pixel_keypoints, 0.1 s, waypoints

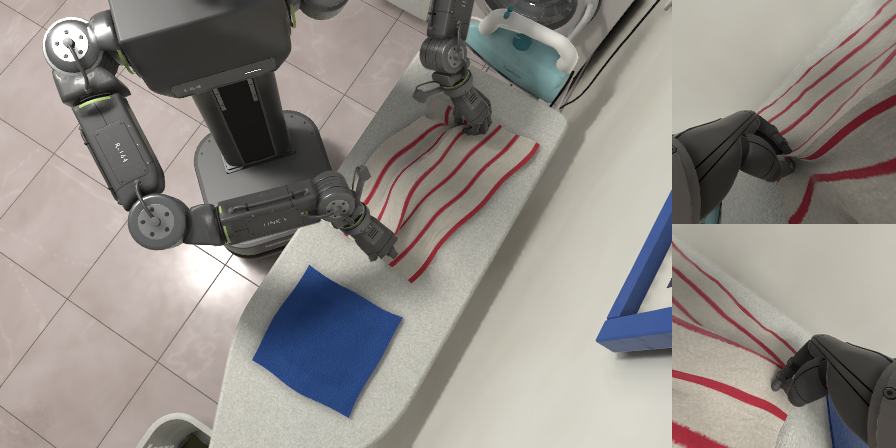R 92 34 1120, 9 19 98, 78 60 -19, 0, tips 10 43 97, 16 29 100, 3 54 104, -9 37 101, -24 40 91. L 280 -209 1208, 4 29 96, -77 -60 21, 5, tips 12 -31 104, 17 -43 99, 4 -54 102, -10 -60 102, -24 -61 92. Camera 2003, -1 -26 -96

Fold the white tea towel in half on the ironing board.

R543508500541520500549529500t508520486i497486490m501491496r500499499 L638317503624354502631362503t504480488i499517498m500516499r500505499l501512500
